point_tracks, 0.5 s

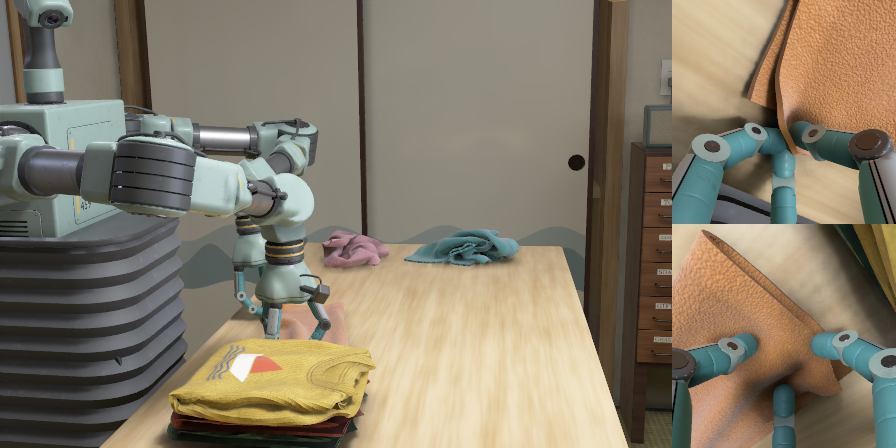R -73 202 1267, 3 98 20, -99 6 -15, 46, tips 0 -31 147, 27 16 147, -27 16 147. L -131 161 1507, 14 98 12, 81 -4 -59, 1, tips 0 13 144, 4 -3 141, -6 -4 142. Base. Camera 1290, -3 -98 -20
0: (284.8, 277.9, 1.243)
1: (309.0, 350.3, 1.272)
2: (267.0, 353.8, 1.262)
3: (0.000, -0.031, 0.147)
4: (0.027, 0.016, 0.147)
5: (-0.027, 0.016, 0.147)
10: (254.8, 246.7, 1.492)
11: (269.1, 309.9, 1.501)
12: (260.6, 309.7, 1.513)
13: (0.000, 0.013, 0.144)
14: (0.004, -0.003, 0.141)
15: (-0.006, -0.004, 0.142)
base: (0.000, 0.000, 0.000)

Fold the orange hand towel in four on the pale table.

0: (284.8, 278.8, 1.243)
1: (309.5, 351.1, 1.272)
2: (266.3, 354.7, 1.262)
4: (0.028, 0.016, 0.147)
5: (-0.028, 0.016, 0.147)
10: (258.8, 234.3, 1.486)
11: (274.2, 297.9, 1.493)
12: (263.1, 297.7, 1.509)
13: (0.000, -0.005, 0.134)
14: (-0.013, 0.008, 0.128)
15: (0.013, 0.007, 0.128)
